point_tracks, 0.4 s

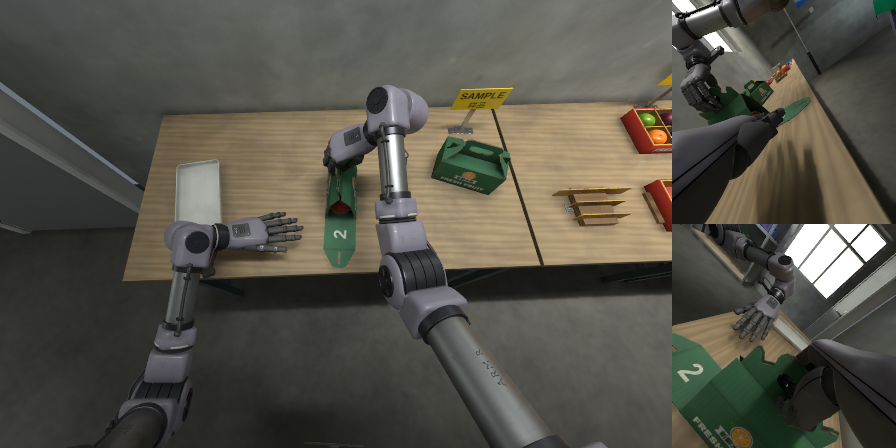R 16 -141 702, -10 27 96, -99 11 -13, 3, tips 12 42 121, 22 61 124, 5 59 123, -12 62 122, -31 63 109. L -189 61 760, 22 27 94, -93 34 12, 29, tips 55 -104 74, 30 -144 97, 5 -153 102, -20 -145 98, -44 -122 86. Base. Head 3 69. Camera 744, 0 -36 -93
0: (348.0, 143.1, 0.587)
1: (345.6, 168.4, 0.703)
2: (337.0, 169.1, 0.700)
3: (0.012, 0.042, 0.121)
4: (0.022, 0.061, 0.124)
5: (0.005, 0.059, 0.123)
6: (-0.012, 0.062, 0.122)
7: (-0.031, 0.063, 0.109)
10: (245.5, 234.8, 0.648)
11: (260.2, 247.6, 0.763)
12: (276.1, 241.8, 0.757)
13: (0.055, -0.104, 0.074)
14: (0.030, -0.144, 0.097)
15: (0.005, -0.153, 0.102)
16: (-0.020, -0.145, 0.098)
17: (-0.044, -0.122, 0.086)
base: (0.000, 0.000, 0.000)
head: (0.051, 1.200)

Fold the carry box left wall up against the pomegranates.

0: (347.9, 144.1, 0.590)
1: (345.0, 169.2, 0.706)
2: (337.5, 169.8, 0.704)
3: (0.018, 0.067, 0.110)
4: (0.021, 0.041, 0.116)
5: (0.005, 0.051, 0.119)
6: (-0.012, 0.058, 0.122)
7: (-0.030, 0.059, 0.109)
10: (246.6, 255.9, 0.651)
11: (260.1, 266.5, 0.765)
12: (276.2, 261.9, 0.759)
13: (0.056, -0.104, 0.074)
15: (0.005, -0.153, 0.103)
16: (-0.020, -0.144, 0.097)
